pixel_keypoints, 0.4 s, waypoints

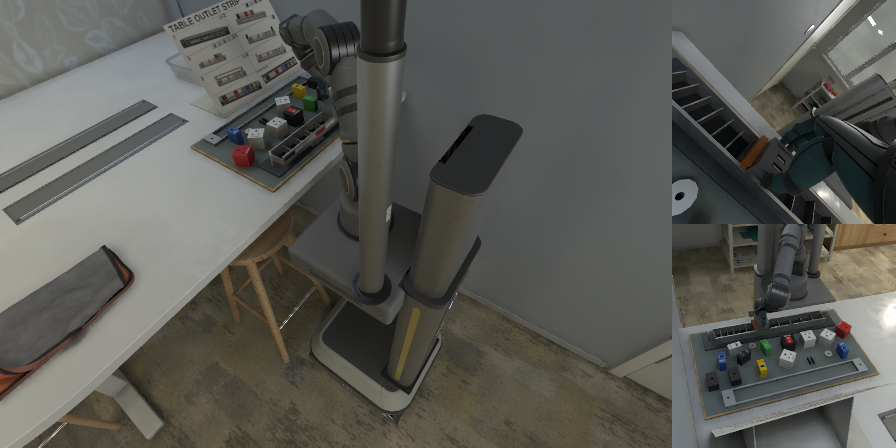R -14 -373 1003, 6 64 76, 80 42 -42, 39, tips 13 13 104, 18 65 105, 3 65 105. Base. Camera 1607, -6 -64 -77

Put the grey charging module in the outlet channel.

R493269516490324511500329518t503538486i499475493m501486496
